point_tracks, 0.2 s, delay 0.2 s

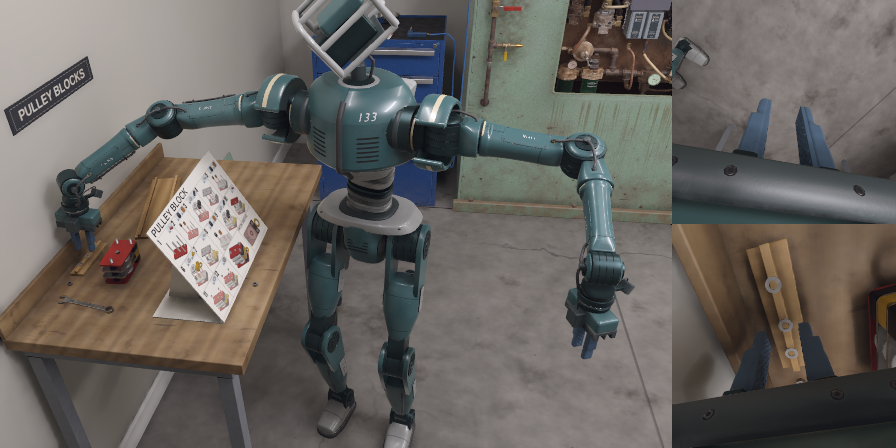R -717 63 1726, -5 82 57, 99 13 -9, 30. L 518 259 1271, 4 83 56, 21 54 -82, 26. Base. Camera 1042, -4 -83 -56
0: (76.0, 210.0, 1.658)
1: (75.7, 243.9, 1.728)
2: (92.3, 246.2, 1.724)
10: (592.5, 302.8, 1.204)
11: (587.2, 353.9, 1.252)
12: (575.2, 338.4, 1.290)
base: (0.000, 0.000, 0.000)

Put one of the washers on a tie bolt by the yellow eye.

0: (78.6, 217.8, 1.673)
1: (78.2, 251.1, 1.743)
2: (94.7, 253.3, 1.738)
